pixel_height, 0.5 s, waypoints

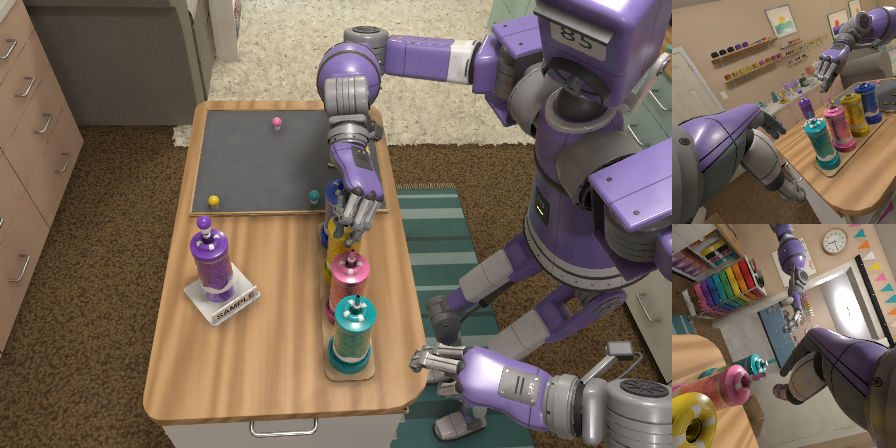R 43 616 497, -32 78 -54, 49 -35 -80, 6, tips 15 32 124, 15 62 125, 7 43 74, -10 40 66. L 183 625 270, -29 91 30, 89 38 -27, 85, tips 15 4 124, 24 -97 125, 7 -97 125, -10 -40 66. Base. Camera 849, 4 76 64, 100 -5 0

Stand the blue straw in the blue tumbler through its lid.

R332189223494546454499t500500500i500501500m500500500r501500499 L452376224500500500500t500500500i500500500m500500500r500500500 B500500500
